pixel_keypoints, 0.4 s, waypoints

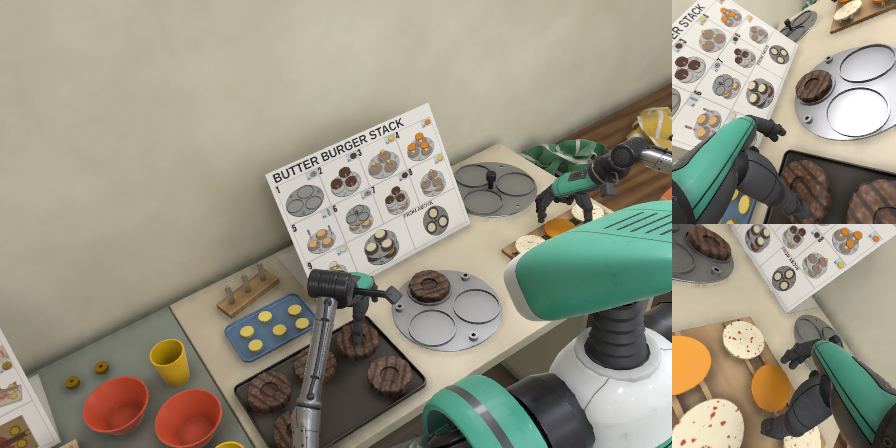R 507 -9 1470, 12 76 64, -88 -23 42, 80, tips 15 -1 124, 24 94 126, 6 94 125, -10 40 66, -22 39 60. L 55 182 1302, 11 75 65, -27 65 -71, 95, tips 15 8 124, 24 -102 125, 6 -101 125, -10 -40 66, -21 -39 59. Base. Camera 1038, -11 -76 -64

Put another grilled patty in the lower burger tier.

R731428500751500499702484501t500500500i500500500m500500500r500500500l500500500 L474623464473720466490654465t500500500m500499500r500500500l500500500 B500500500
